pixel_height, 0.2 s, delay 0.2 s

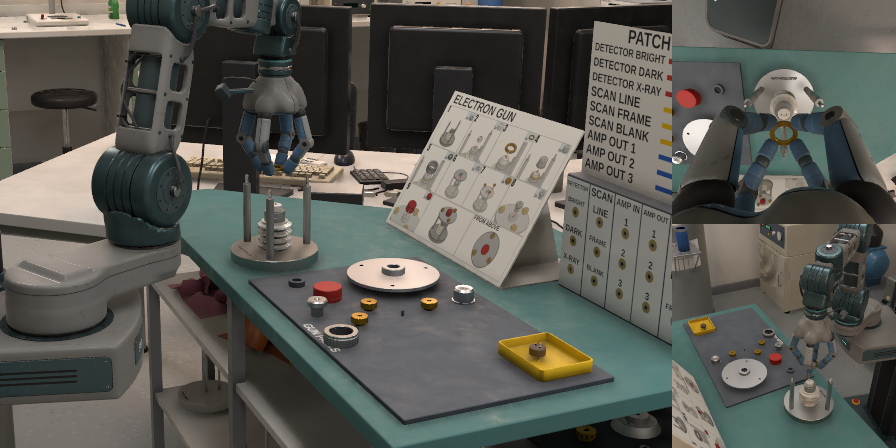R -102 447 1842, 0 100 0, 33 0 94, 32, tips 0 -26 156, 25 0 156, 0 25 156, -25 0 156. Base. Camera 625, 0 29 96, 100 -2 0

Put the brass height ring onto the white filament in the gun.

R274188132503500499485t500507497i486500494m500487495r512500495 B500500500
